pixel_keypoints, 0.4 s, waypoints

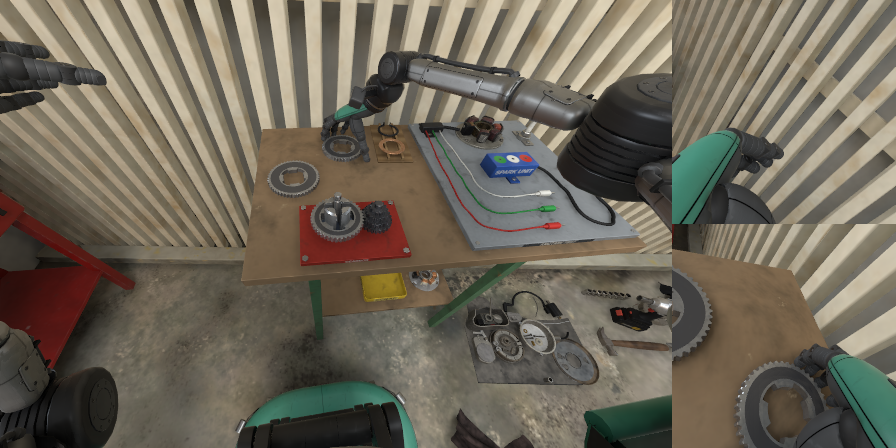R 29 -191 609, 2 67 75, -76 -48 44, 96, tips 15 -14 123, 21 123 113, 4 124 114, -13 117 116, -28 98 106. L -321 -184 279, 45 -44 78, 87 39 -29, 96, tips 15 12 123, 21 -106 124, 4 -106 125, -13 -107 122, -28 -104 102. Base. Camera 1199, 3 -60 -80

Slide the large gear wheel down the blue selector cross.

R512315499530400498495378499t501509502i500500500m500500500r500497501l500487503 L089248499 B500500500
